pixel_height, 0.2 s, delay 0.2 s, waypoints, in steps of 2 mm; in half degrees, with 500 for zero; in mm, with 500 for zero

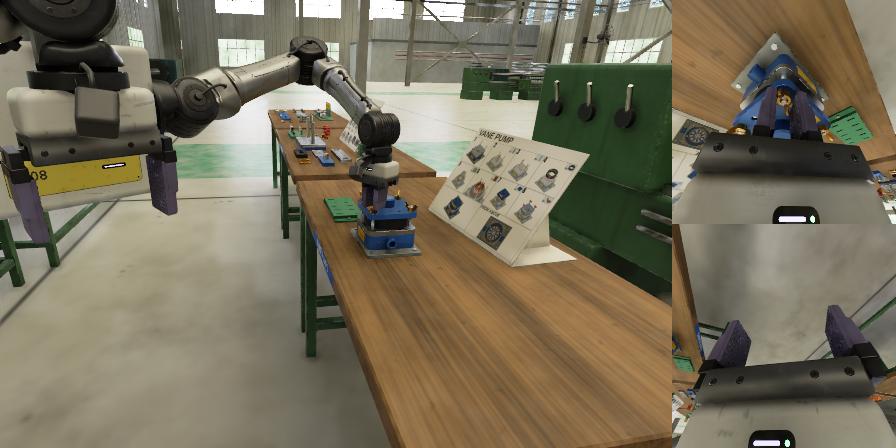R -203 125 349, 0 100 0, -72 0 -70, 94. L 99 306 948, -1 100 0, -74 -1 68, 20. Camera 1256, 1 36 93, 100 -2 0

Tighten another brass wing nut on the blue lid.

R104208566 L373202475500510500494
